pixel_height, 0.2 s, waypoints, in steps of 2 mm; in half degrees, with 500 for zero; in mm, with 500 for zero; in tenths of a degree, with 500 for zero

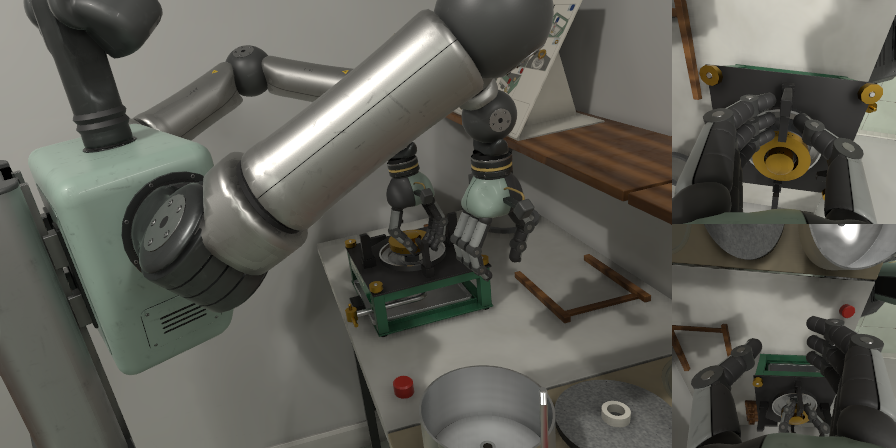R 189 427 774, -1 100 0, -94 -1 -33, 51, tips 0 -35 145, 23 33 146, 0 34 147, -23 33 147. L 93 480 986, 10 99 -9, -97 7 -23, 20, tips 0 20 145, 23 -18 147, 0 -17 147, -23 -17 146. Base. Camera 1448, -7 38 92, 99 17 0

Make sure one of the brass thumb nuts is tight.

R496258511500500500501t500500500i500500501m500500500r500500499 L420239487500500500501t500500500i500500500m500500500r500500500 B500500500
